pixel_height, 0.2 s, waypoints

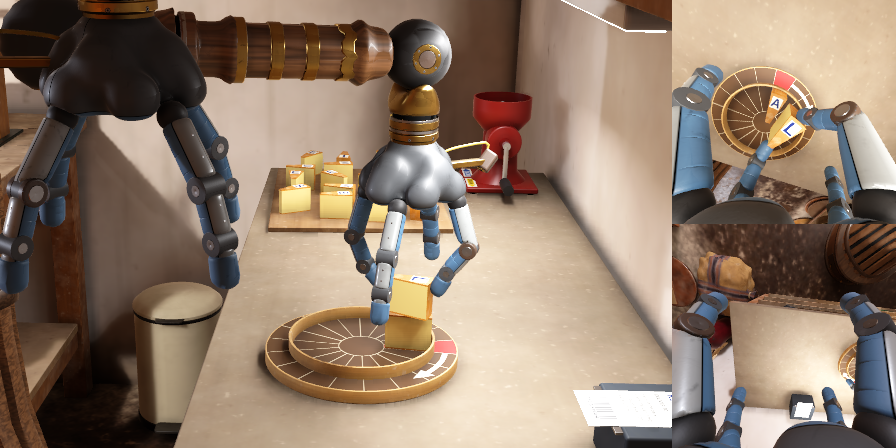R -166 262 760, 0 100 0, 64 0 77, 195, tips 0 -110 179, 109 0 179, 0 109 179, -109 0 179. L 96 449 1147, 0 100 0, 94 0 -35, 55, tips 0 38 179, 115 0 177, 0 -37 178, -116 0 177. Base. Camera 573, 0 31 95, 100 -1 0

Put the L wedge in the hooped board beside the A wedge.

R130235310500500500500 L406285113500500500485t500493497i500500500m500511496r500500500 B500500500
